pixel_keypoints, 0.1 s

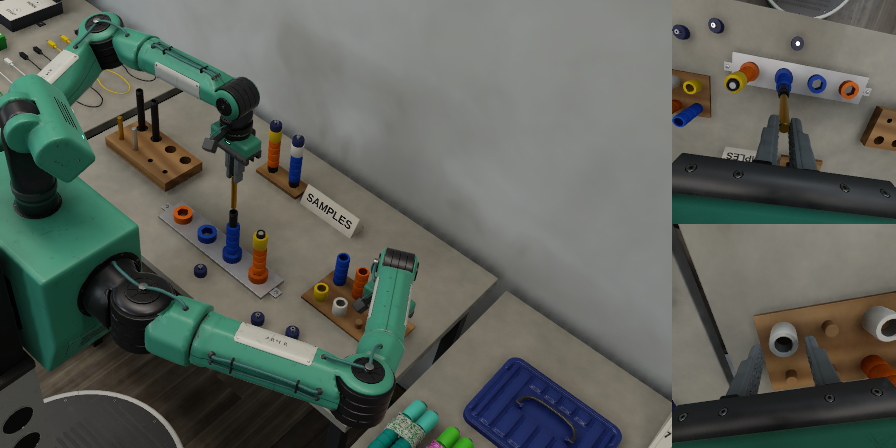R 103 234 1790, -12 69 71, -75 -53 39, 46. L -225 -110 1762, -12 70 71, -75 -53 40, 12. Base. Camera 1477, 12 -70 -71

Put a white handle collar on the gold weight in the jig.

R552611507556674506531646507 L400369503394427503402435504 B500500500
